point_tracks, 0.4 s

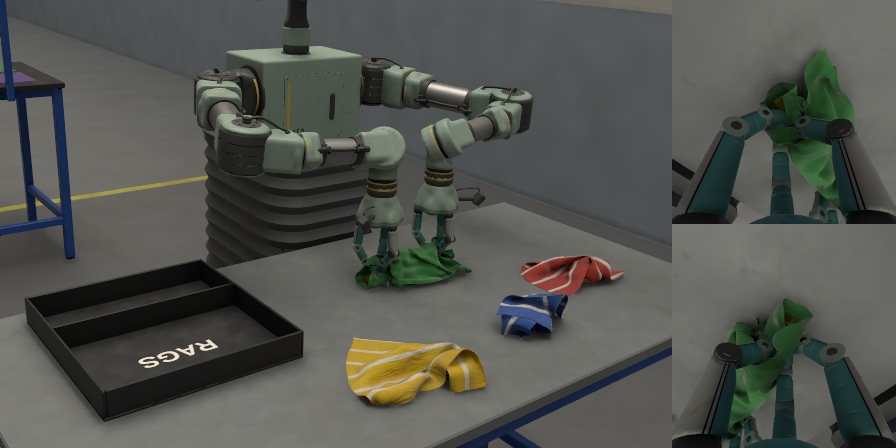R 83 81 1596, -4 94 33, -59 -29 75, 0, tips 0 -12 145, 8 2 143, -2 2 144. L 206 55 1683, -4 94 34, 59 30 -75, 3, tips 0 12 144, 11 2 143, 1 -5 142. Base. Camera 655, 4 -94 -34
0: (379.6, 206.8, 1.556)
1: (379.4, 264.8, 1.588)
2: (373.1, 261.6, 1.603)
3: (0.000, -0.012, 0.145)
4: (0.008, 0.002, 0.143)
5: (-0.002, 0.002, 0.144)
10: (436.3, 195.0, 1.643)
11: (435.2, 250.3, 1.675)
12: (428.0, 246.9, 1.692)
13: (0.000, 0.012, 0.144)
14: (0.011, 0.002, 0.143)
15: (0.001, -0.005, 0.142)
base: (0.000, 0.000, 0.000)

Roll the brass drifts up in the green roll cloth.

0: (379.8, 206.1, 1.555)
1: (382.7, 265.7, 1.580)
2: (370.2, 259.2, 1.610)
3: (0.000, 0.008, 0.132)
4: (-0.016, -0.009, 0.125)
5: (0.024, -0.014, 0.121)
10: (436.5, 194.3, 1.642)
11: (437.5, 250.6, 1.669)
12: (426.0, 245.2, 1.696)
13: (0.000, -0.008, 0.132)
14: (-0.016, 0.009, 0.124)
15: (0.019, 0.011, 0.124)
